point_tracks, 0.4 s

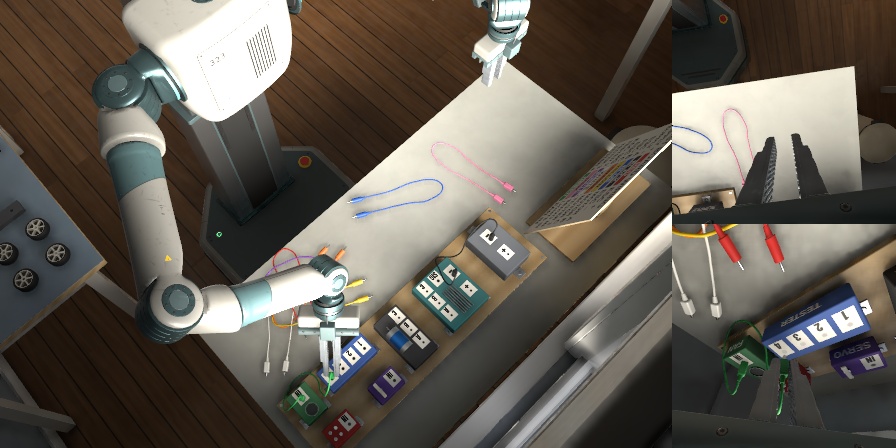R -10 325 1498, 3 85 52, 100 1 -8, 12. L 376 -357 1618, 7 38 92, 73 -65 21, 22. Base. Camera 1589, -7 -38 -92
0: (328.4, 326.8, 1.435)
1: (323.4, 368.0, 1.499)
2: (337.6, 368.4, 1.497)
10: (498.0, 44.2, 1.507)
11: (496.4, 70.3, 1.622)
12: (484.6, 80.7, 1.613)
base: (0.000, 0.000, 0.000)

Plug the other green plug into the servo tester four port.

0: (328.1, 328.0, 1.440)
1: (325.8, 369.1, 1.503)
2: (334.6, 369.3, 1.501)
10: (498.0, 44.3, 1.507)
11: (496.5, 70.3, 1.622)
12: (484.6, 80.7, 1.613)
